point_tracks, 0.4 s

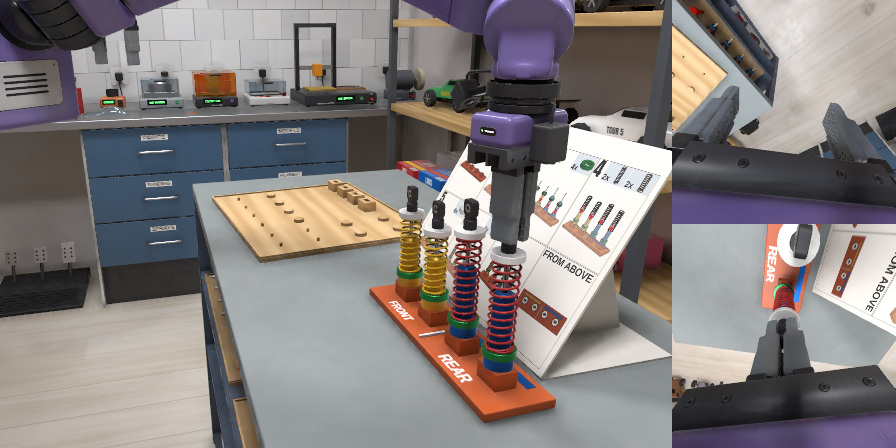R 183 5 628, 0 95 31, 79 -19 58, 8. L -494 -372 1353, 0 95 31, -86 -15 48, 94. Base. Camera 1220, 0 -95 -31
0: (519.7, 112.6, 0.591)
1: (500.6, 230.6, 0.620)
2: (517.4, 225.3, 0.637)
10: (109.6, 1.6, 1.315)
11: (98.9, 57.7, 1.380)
12: (133.8, 58.8, 1.326)
base: (0.000, 0.000, 0.000)

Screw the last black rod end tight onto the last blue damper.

0: (520.2, 112.8, 0.591)
1: (501.6, 229.3, 0.625)
2: (517.4, 227.0, 0.632)
10: (109.7, 1.6, 1.316)
11: (99.0, 57.7, 1.380)
12: (133.9, 58.8, 1.326)
